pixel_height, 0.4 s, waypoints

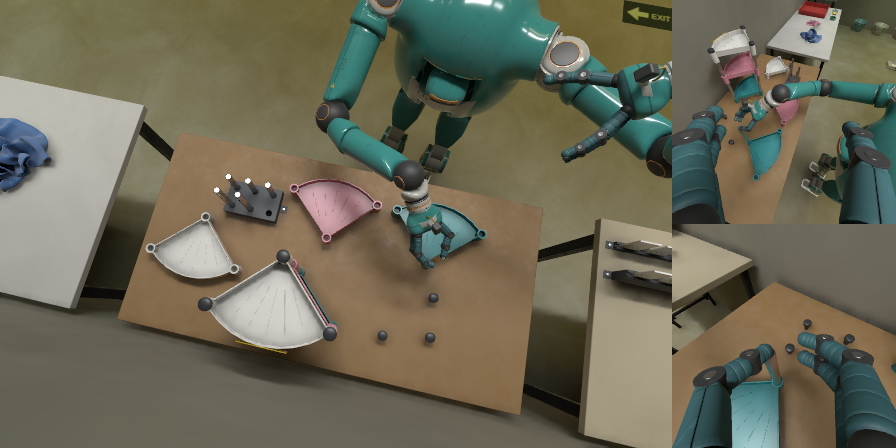R 251 979 132, 37 57 -73, -89 -1 -46, 27, tips 0 -21 144, 12 23 147, -12 23 147. L 400 630 337, -81 58 -8, -10 0 99, 126, tips 0 75 145, 12 -74 147, -12 -74 147. Base. Camera 1208, -1 98 22, 100 1 0

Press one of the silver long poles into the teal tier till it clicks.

R436255234499499503506t500494503i500500500m500500500 L561116578500500500500 B500500500
